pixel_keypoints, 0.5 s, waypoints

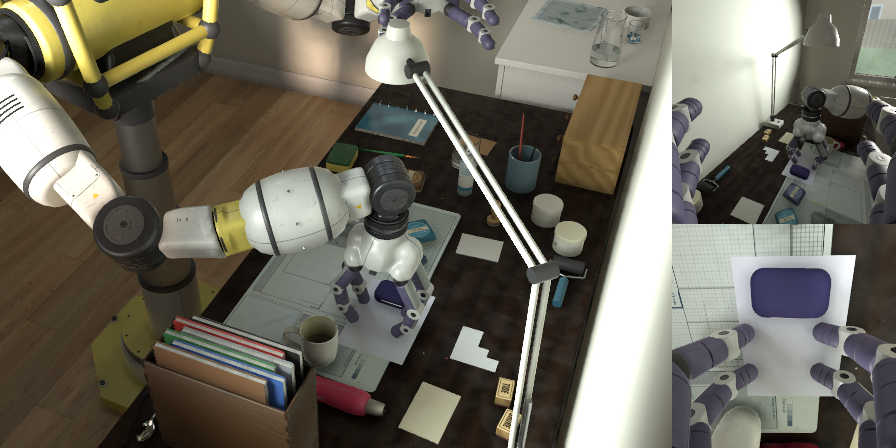R 93 185 1614, -1 76 65, 91 27 -31, 72, tips 29 -49 235, 29 49 234, -29 49 234, -29 -49 235. L 219 -422 1662, 0 69 -72, -100 -1 -1, 202, tips 29 117 235, 29 -117 234, -29 -117 234, -29 117 234. Camera 1953, -1 -77 -64

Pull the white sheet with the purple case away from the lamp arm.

R545573505524625504562644504i500499500m500500500r500500500 L594169500548208500649210500
